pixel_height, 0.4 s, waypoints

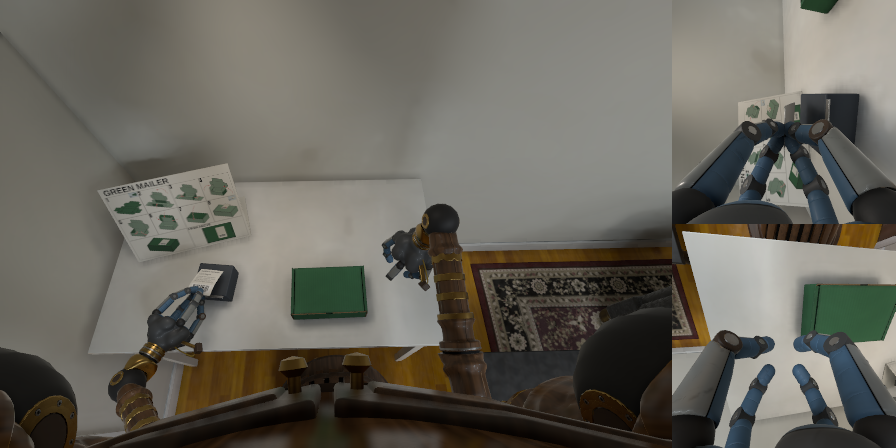R 193 933 365, -17 99 -1, -73 -12 67, 45, tips 0 -32 179, 32 0 179, 0 32 179, -33 0 179. L -428 984 294, 33 26 91, 65 63 -42, 3, tips 0 12 179, 10 1 179, 0 -10 179, -11 1 178. Base. Camera 1140, 0 88 48, 100 0 0

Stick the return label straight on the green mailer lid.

R398265207500500500499t500500501i500500499m500500500r500500500 L194290178500500500497t500486492i488499493m499512493r520496487 B500500500
